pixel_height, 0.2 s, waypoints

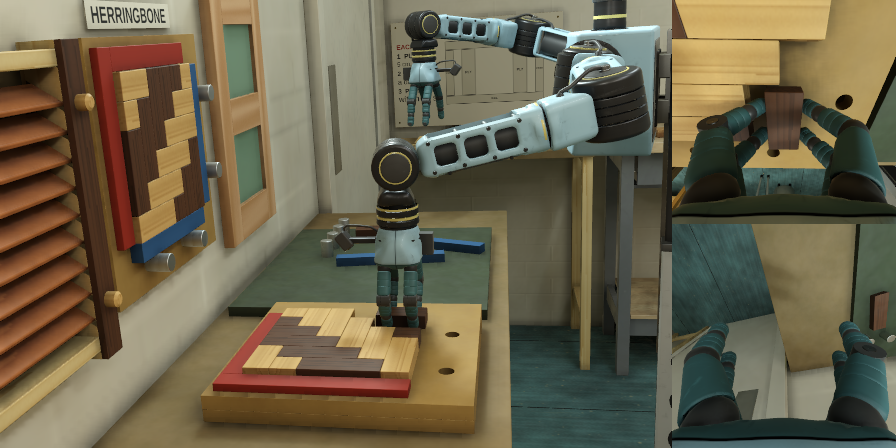R 209 213 1885, 0 100 0, -41 0 -91, 112, tips 19 -66 131, 19 66 131, -19 66 131, -19 -66 131. L 69 400 1040, 0 100 0, 20 0 98, 31, tips 18 23 130, 19 -24 131, -19 -24 131, -19 23 130. Base. Camera 462, -2 24 97, 100 7 0

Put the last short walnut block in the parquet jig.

R425116249 L401318054500500500485t500492498i500513497m500513496r500488497
